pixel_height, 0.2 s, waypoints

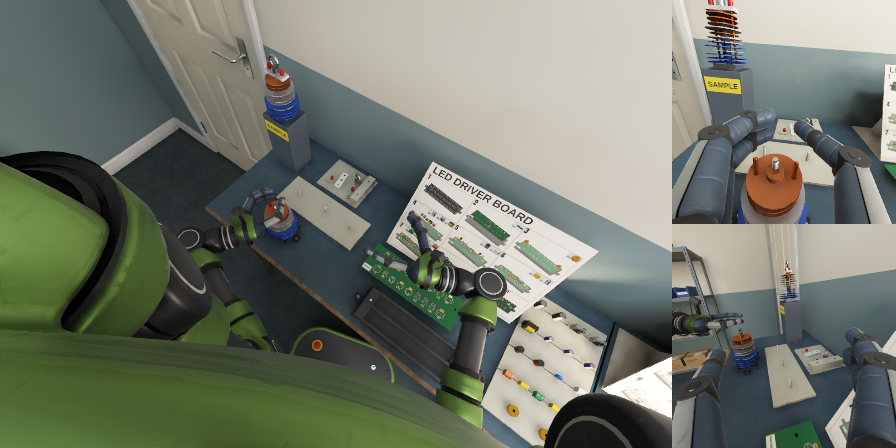R 140 627 297, -62 0 78, 78 0 62, 126, tips 0 -75 146, 12 74 147, -12 74 147. L -169 652 419, 55 6 83, 84 2 -55, 21, tips 0 20 146, 12 -18 146, -12 -18 146. Camera 848, 0 89 46, 100 0 0

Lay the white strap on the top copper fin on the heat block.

R391233221t500500500i500500500m500500500 L275176213476483507501t500500500i500499500m500500500
